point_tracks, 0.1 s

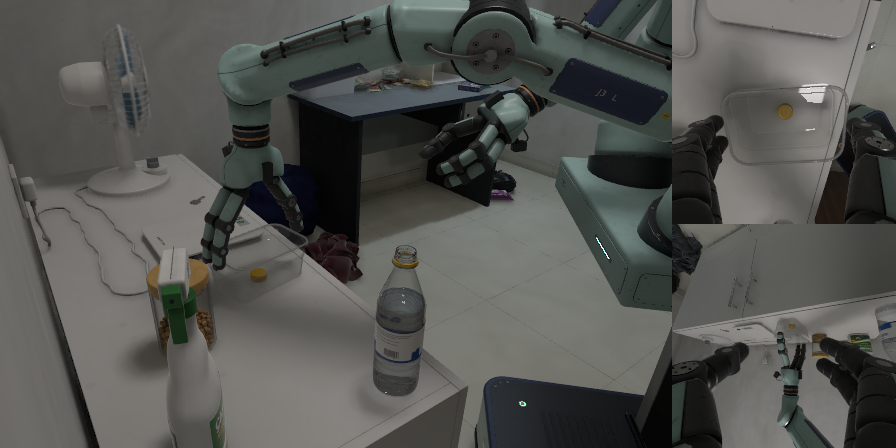R 195 -117 925, -81 57 13, 17 44 -88, 92, tips 0 -58 176, 15 56 178, -15 56 178. L -141 26 884, -2 90 44, 70 -30 65, 152, tips 0 94 175, 15 -89 177, -15 -89 177. Camera 510, 1 -89 -45
0: (494.0, 122.1, 0.910)
1: (429.1, 150.8, 0.975)
2: (450.1, 170.7, 0.876)
3: (0.000, -0.058, 0.176)
4: (0.015, 0.056, 0.178)
5: (-0.015, 0.056, 0.178)
10: (252.5, 174.6, 0.831)
11: (292.5, 223.3, 0.939)
12: (214.5, 254.3, 0.828)
13: (0.000, 0.094, 0.175)
14: (0.015, -0.089, 0.177)
15: (-0.015, -0.089, 0.177)

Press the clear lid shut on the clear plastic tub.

0: (494.0, 122.1, 0.910)
1: (429.1, 150.7, 0.975)
2: (450.2, 170.7, 0.876)
10: (252.7, 174.5, 0.831)
11: (291.1, 223.8, 0.937)
12: (216.3, 253.4, 0.830)
13: (0.000, 0.087, 0.178)
14: (0.015, -0.084, 0.179)
15: (-0.015, -0.084, 0.179)
